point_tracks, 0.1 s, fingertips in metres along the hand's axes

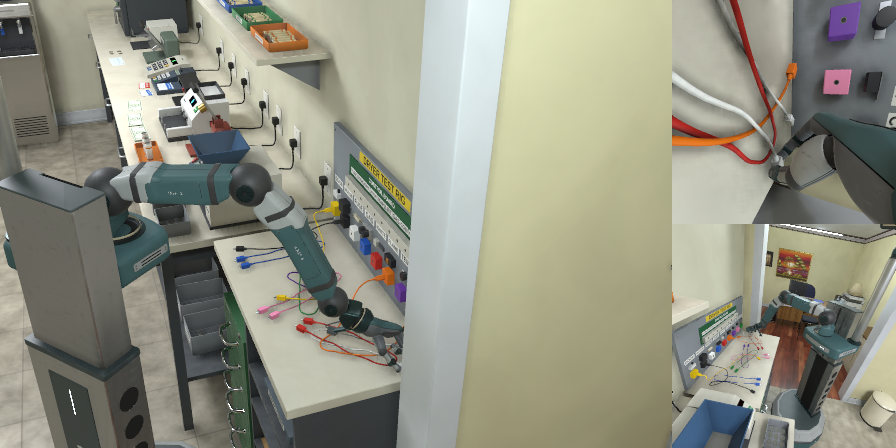R 162 349 1758, 40 91 -14, 82 -28 50, 3, tips 15 34 124, 15 61 125, 7 44 70. Base. Camera 2007, 0 -87 -50
0: (380.6, 318.8, 1.775)
1: (396.6, 365.4, 1.752)
2: (403.9, 361.8, 1.764)
3 thumb: (0.015, 0.034, 0.124)
4 index: (0.015, 0.061, 0.125)
5 middle: (0.007, 0.044, 0.070)
base: (0.000, 0.000, 0.000)

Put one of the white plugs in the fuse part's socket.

0: (379.6, 319.9, 1.778)
1: (396.9, 366.0, 1.754)
2: (403.3, 362.7, 1.764)
3 thumb: (0.016, 0.036, 0.124)
4 index: (0.016, 0.059, 0.125)
5 middle: (0.006, 0.044, 0.069)
